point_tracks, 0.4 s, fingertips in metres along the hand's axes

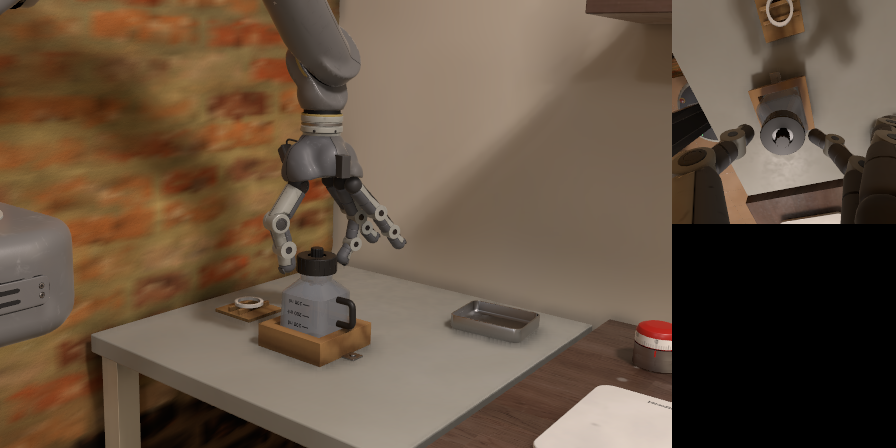R -26 43 1105, -3 98 21, 83 -9 55, 73, tips 0 -53 176, 30 120 161, 0 44 178, -30 124 157. Base. Camera 420, 3 -98 -21
0: (319.6, 171.2, 1.079)
1: (289.9, 256.3, 1.079)
2: (343.8, 249.0, 1.130)
3 thumb: (0.000, -0.053, 0.176)
4 index: (0.030, 0.120, 0.161)
5 middle: (0.000, 0.044, 0.178)
6 ring: (-0.030, 0.124, 0.157)
base: (0.000, 0.000, 0.000)

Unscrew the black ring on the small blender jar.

0: (319.4, 171.2, 1.079)
1: (288.8, 249.5, 1.116)
2: (345.9, 255.5, 1.092)
3 thumb: (0.000, -0.047, 0.176)
4 index: (0.030, 0.125, 0.157)
5 middle: (0.000, 0.043, 0.178)
